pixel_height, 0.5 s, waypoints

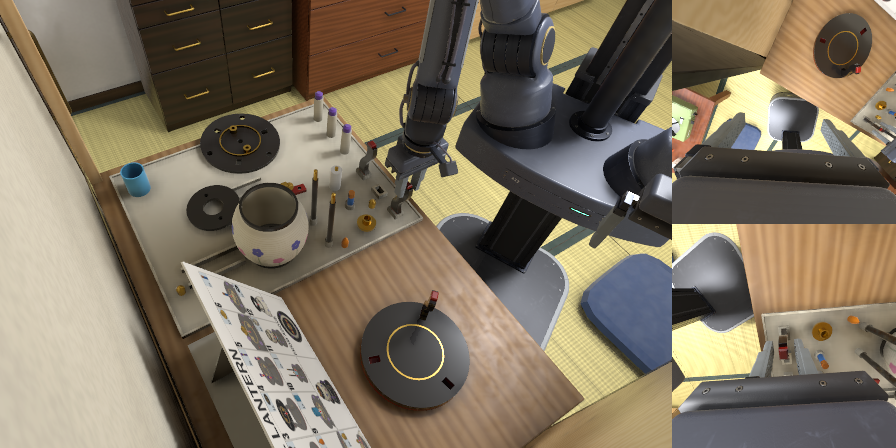R 197 750 635, 0 100 0, -85 0 -52, 29. L 445 523 333, 0 100 0, -83 0 55, 110. Base. Camera 861, 5 81 58, 100 -7 0

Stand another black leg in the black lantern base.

R405191096500500500500 L642259339 B500500500
